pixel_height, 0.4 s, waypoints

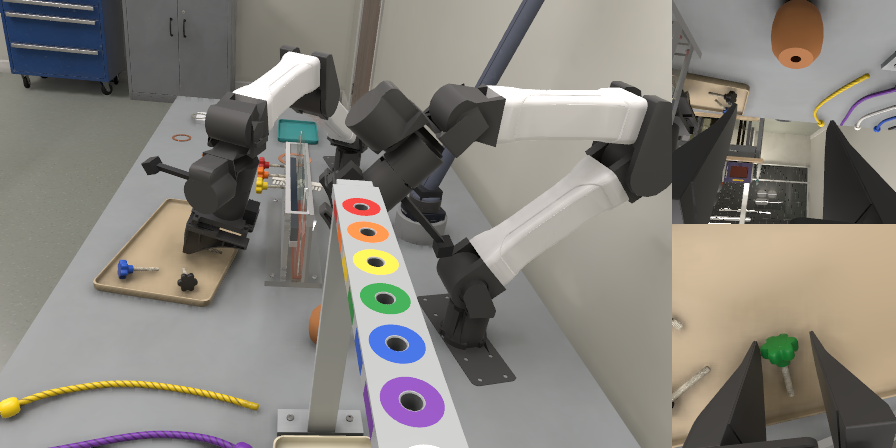R -194 486 785, -22 96 19, 7 -18 98, 42. L 47 389 594, -63 77 -6, 3 -6 -100, 75. Camera 510, 5 48 88, 99 -11 0

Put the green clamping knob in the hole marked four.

R188207078490505504499 L324250140503501494490
